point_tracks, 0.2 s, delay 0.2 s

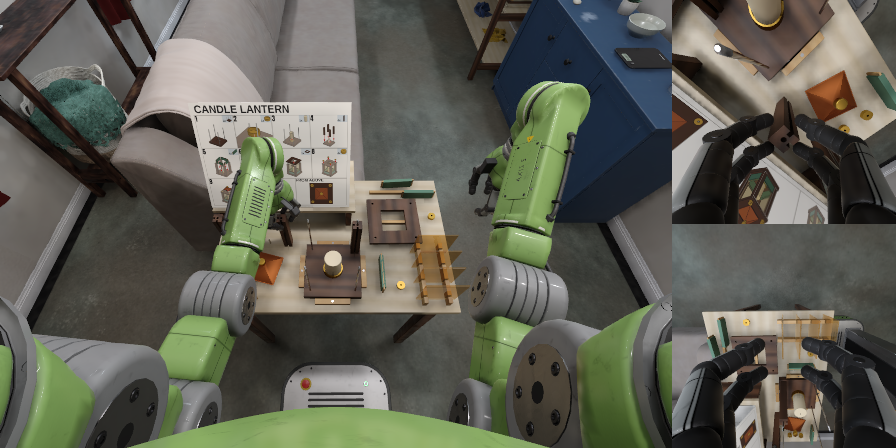R 345 -56 692, 0 50 86, 2 86 -50, 40, tips 19 -28 147, 18 28 147, -18 28 147, -18 -28 147. L -154 -15 840, 0 50 86, -71 61 -35, 22, tips 19 19 146, 18 -19 147, -18 -19 146, -18 19 146. Base. Camera 1677, 0 -50 -87
0: (508.7, 164.2, 0.589)
1: (479.4, 188.5, 0.707)
2: (486.3, 209.7, 0.677)
3: (0.019, -0.028, 0.147)
4: (0.018, 0.028, 0.147)
5: (-0.018, 0.028, 0.147)
6: (-0.018, -0.028, 0.147)
10: (272.7, 192.8, 0.736)
11: (274.7, 222.4, 0.833)
12: (286.3, 213.4, 0.847)
13: (0.019, 0.019, 0.146)
14: (0.018, -0.019, 0.147)
15: (-0.018, -0.019, 0.146)
16: (-0.018, 0.019, 0.146)
base: (0.000, 0.000, 0.000)

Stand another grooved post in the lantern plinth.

0: (508.7, 164.2, 0.588)
1: (479.4, 188.6, 0.707)
2: (486.3, 209.8, 0.677)
10: (275.8, 203.3, 0.775)
11: (277.5, 230.3, 0.872)
12: (288.5, 221.4, 0.886)
15: (-0.018, -0.020, 0.146)
